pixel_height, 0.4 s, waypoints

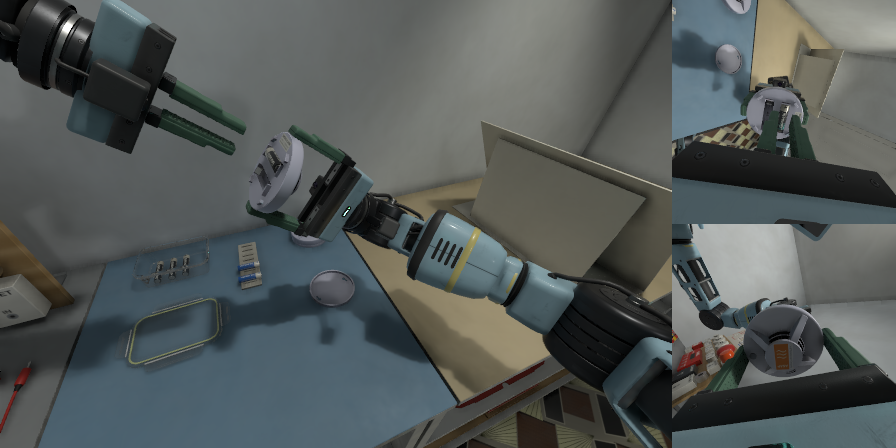R -72 154 303, -72 -61 -32, 56 -79 26, 99. L -121 105 303, 73 61 32, 57 -80 21, 17. Base. Camera 474, 0 61 79, 100 0 0

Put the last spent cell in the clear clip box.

R277173320500500500490 L230134368500500500500 B500500500
